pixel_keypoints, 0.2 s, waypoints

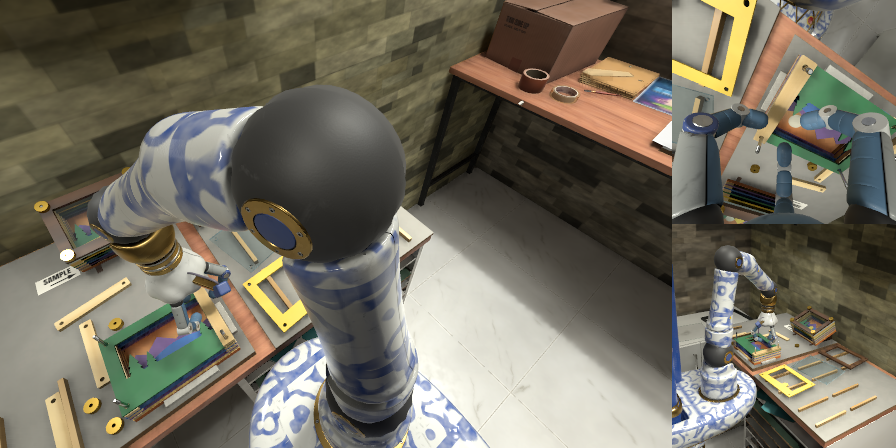R -245 146 593, 4 63 77, -78 50 -37, 39, tips 0 -28 133, 24 14 132, -24 14 132. Base. Camera 662, 0 -64 -77

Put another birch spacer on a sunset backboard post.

R334568498376606497349632500t500501500i499500500m501500500
